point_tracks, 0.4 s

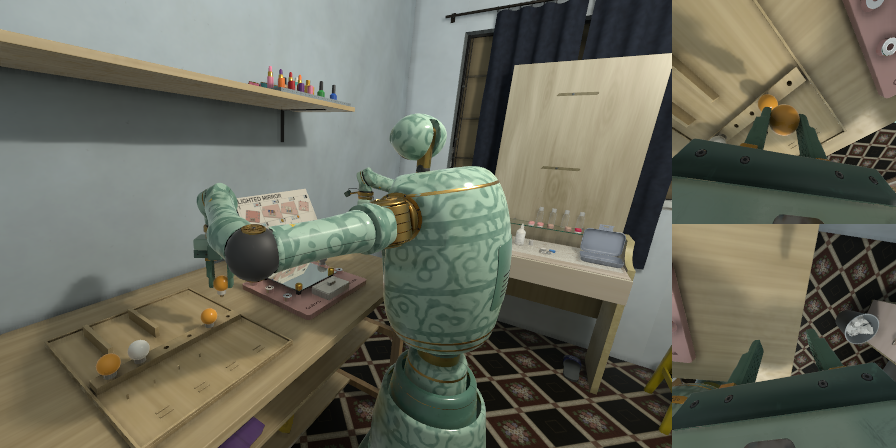R 120 7 1380, -5 96 26, 25 -24 94, 62. L -293 149 800, -5 97 25, 100 3 7, 36. Base. Camera 500, 5 -97 -26
0: (364.2, 197.7, 1.349)
1: (360.6, 226.9, 1.342)
2: (363.8, 222.3, 1.419)
10: (218.3, 236.4, 0.770)
11: (231.4, 281.5, 0.802)
12: (209.2, 281.0, 0.798)
base: (0.000, 0.000, 0.000)

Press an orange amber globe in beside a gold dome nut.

10: (259.6, 228.0, 0.861)
11: (267.8, 269.7, 0.885)
12: (253.5, 267.3, 0.897)
